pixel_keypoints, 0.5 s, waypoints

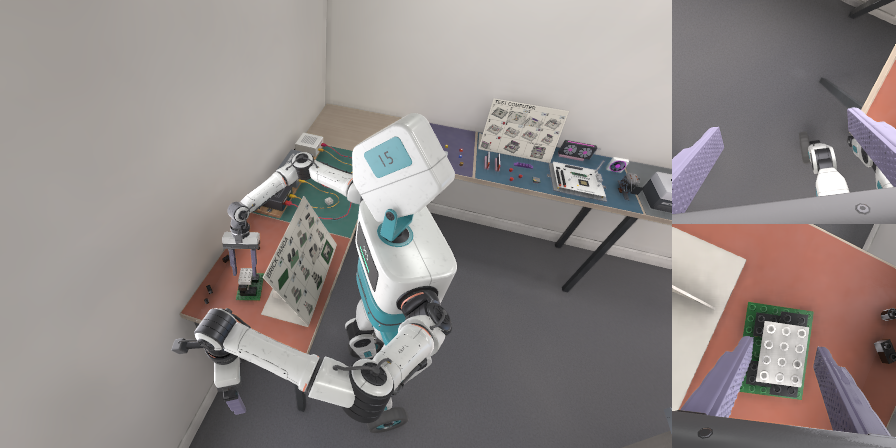R -355 187 1358, -3 89 46, -100 -2 -4, 63. L -235 376 846, -4 69 73, -21 -71 67, 128. Base. Camera 2029, 4 -69 -73

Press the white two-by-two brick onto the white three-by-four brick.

R409504497421545497403546497 L394699500 B500500500
